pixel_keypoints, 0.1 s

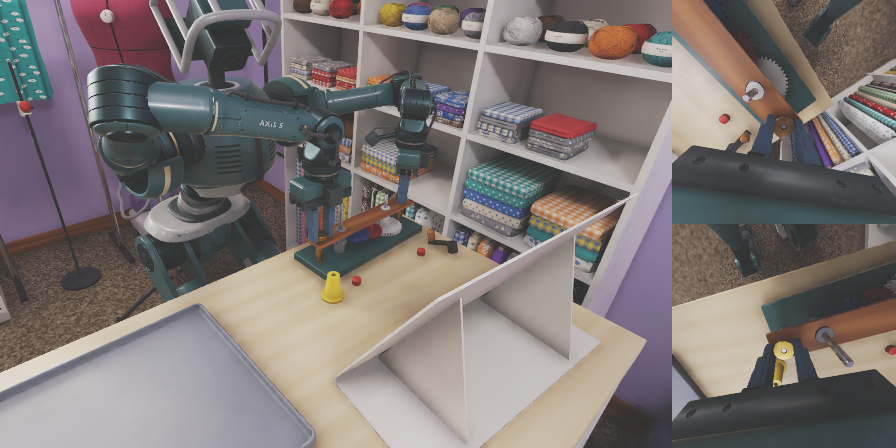R -30 17 827, -3 86 51, 77 -30 56, 25. L 152 -67 982, -6 86 50, 14 -49 86, 25. Base. Camera 520, 4 -86 -51

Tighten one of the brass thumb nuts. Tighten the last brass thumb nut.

R484427499470519494495504504 L572382501564446508564464494 B500500500
